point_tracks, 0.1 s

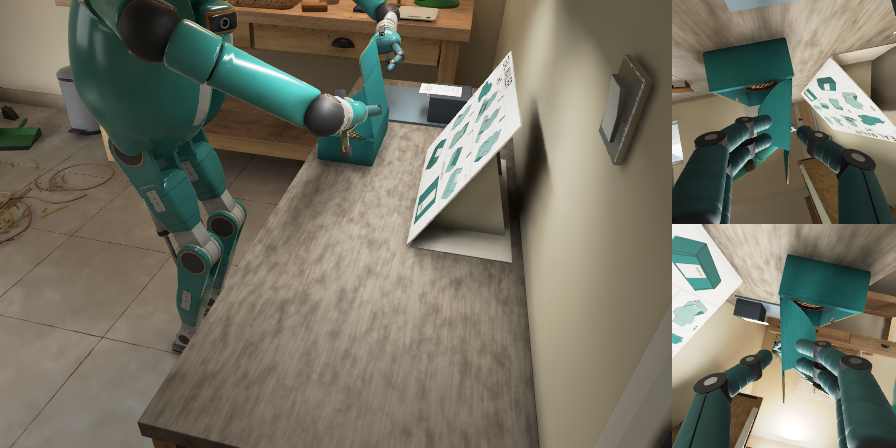R 49 -237 1104, 30 -22 93, -94 7 32, 25, tips 0 -22 146, 12 21 147, -12 21 146. L 123 -416 1376, -12 82 -55, 95 -7 -32, 27, tips 0 23 146, 12 -22 147, -12 -21 146. Base. Camera 1383, 2 -82 -57
0: (341.8, 113.5, 0.992)
1: (367.9, 111.0, 1.097)
2: (347.7, 113.9, 1.111)
3: (0.000, -0.022, 0.146)
4: (0.012, 0.021, 0.147)
5: (-0.012, 0.021, 0.146)
10: (384.0, 39.8, 1.443)
11: (389.5, 66.4, 1.369)
12: (372.3, 69.3, 1.384)
13: (0.000, 0.023, 0.146)
14: (0.012, -0.022, 0.147)
15: (-0.012, -0.021, 0.146)
base: (0.000, 0.000, 0.000)

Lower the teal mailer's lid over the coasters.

0: (344.6, 108.1, 1.009)
1: (368.7, 106.9, 1.114)
2: (352.8, 109.1, 1.126)
3: (0.000, -0.017, 0.146)
4: (0.012, 0.016, 0.147)
5: (-0.012, 0.017, 0.146)
10: (384.8, 42.8, 1.417)
11: (389.3, 70.3, 1.343)
12: (371.9, 72.8, 1.358)
